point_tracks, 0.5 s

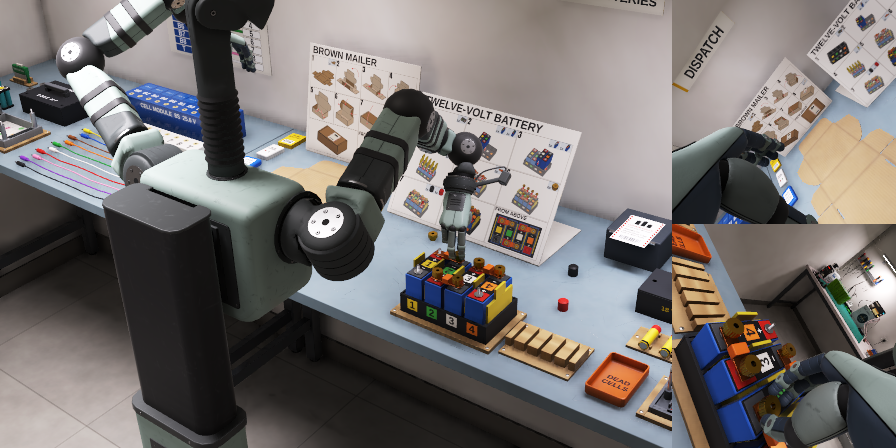R 247 53 1807, 6 87 49, -32 48 -81, 17, tips 10 25 104, 21 54 105, 4 55 106, -9 36 47. L -218 -325 1968, 6 87 50, -63 42 -66, 81, tips 13 10 103, 18 -89 104, 3 -89 105, -11 -90 102. Base. Camera 1087, -6 -87 -50
0: (459.2, 196.3, 1.748)
1: (460.5, 244.6, 1.822)
2: (456.6, 254.1, 1.792)
3: (0.010, 0.025, 0.104)
4: (0.021, 0.054, 0.105)
5: (0.004, 0.055, 0.106)
6: (-0.009, 0.036, 0.047)
10: (228.4, 19.7, 1.908)
11: (218.2, 80.9, 1.935)
12: (250.7, 66.6, 2.001)
13: (0.013, 0.010, 0.103)
14: (0.018, -0.089, 0.104)
15: (0.003, -0.089, 0.105)
16: (-0.011, -0.090, 0.102)
base: (0.000, 0.000, 0.000)

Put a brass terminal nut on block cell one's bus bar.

0: (459.3, 196.5, 1.748)
1: (461.3, 243.2, 1.828)
2: (455.9, 256.0, 1.787)
3: (0.013, 0.018, 0.105)
4: (0.020, 0.062, 0.105)
5: (0.005, 0.061, 0.105)
6: (-0.009, 0.034, 0.054)
10: (228.5, 19.7, 1.908)
11: (218.3, 80.9, 1.935)
12: (250.8, 66.6, 2.001)
